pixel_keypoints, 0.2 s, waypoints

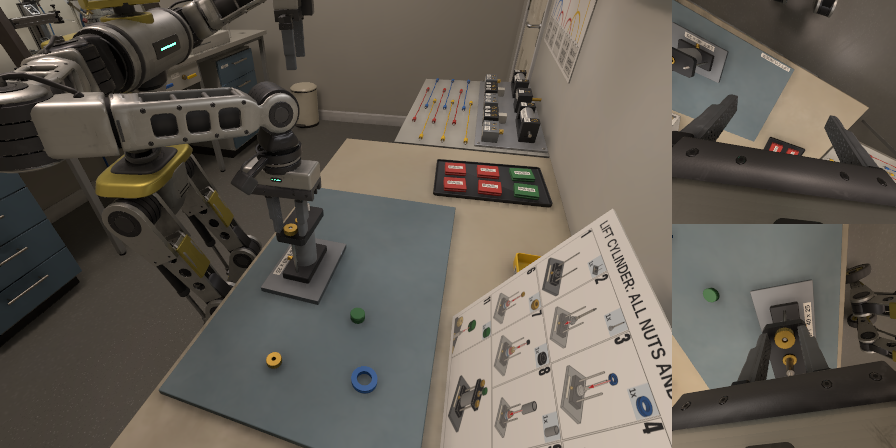R -80 4 624, 5 80 60, -96 -13 25, 35. L -86 -359 763, 5 80 60, 7 -60 80, 110. Base. Camera 526, -5 -80 -60

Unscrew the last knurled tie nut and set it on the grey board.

R445410500459503506449501494 L452152500 B500500500
